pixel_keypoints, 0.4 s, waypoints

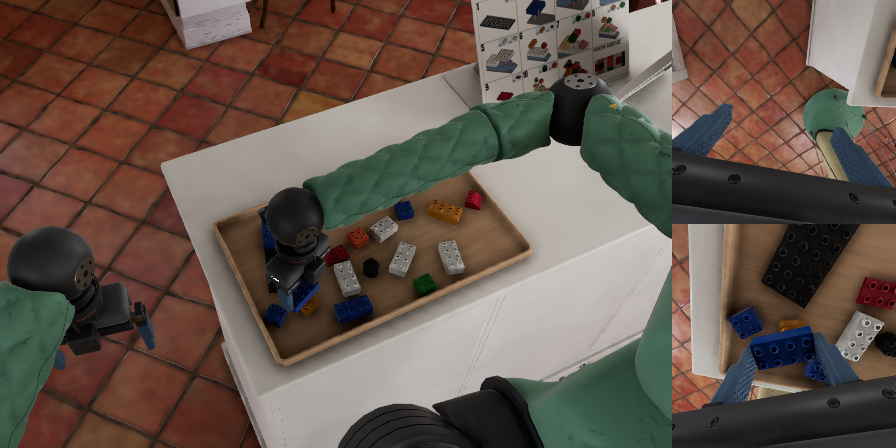R -62 115 1117, 0 61 80, 61 -63 48, 62. L -316 171 872, -1 60 80, 97 -20 16, 110. Base. Camera 1033, 1 -60 -80

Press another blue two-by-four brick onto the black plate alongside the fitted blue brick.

R451454567449539561459493562 L242620500317669500221703500 B500500500
